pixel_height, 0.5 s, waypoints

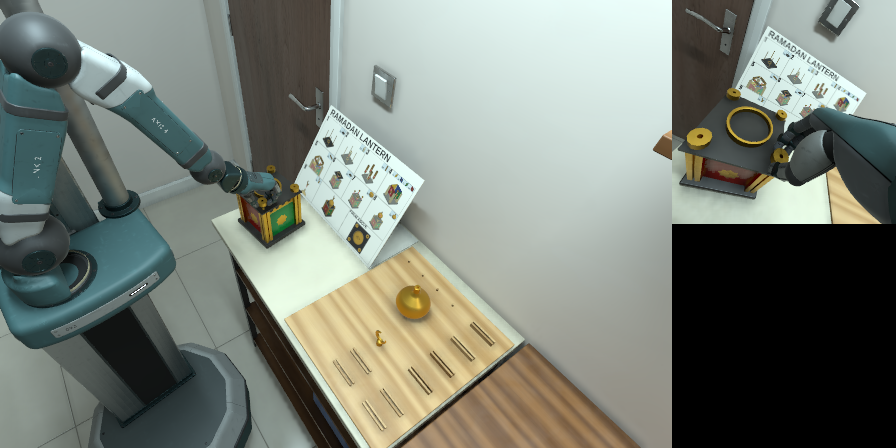R -177 768 790, -6 98 18, 90 -3 44, 17, tips 14 31 124, 24 62 126, 6 64 125. Base. Camera 943, 2 73 68, 100 -3 0

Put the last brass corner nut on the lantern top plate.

R261203163502502500485t504517495i498491497m500492497 B500500500
